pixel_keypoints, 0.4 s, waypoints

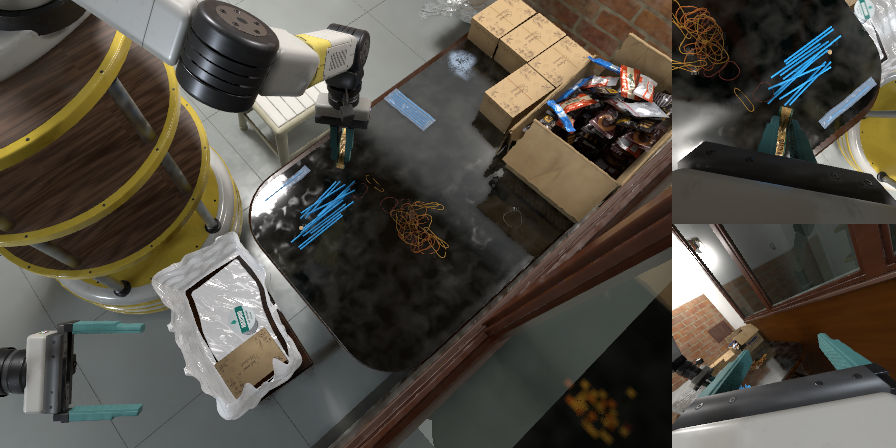R -307 220 704, 99 1 12, -1 100 -6, 110. L 12 -160 1061, -2 64 77, -99 -14 9, 18. Camera 1452, -2 -38 -92

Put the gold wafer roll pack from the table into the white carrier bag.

R215717500 L453390452452453455466452458
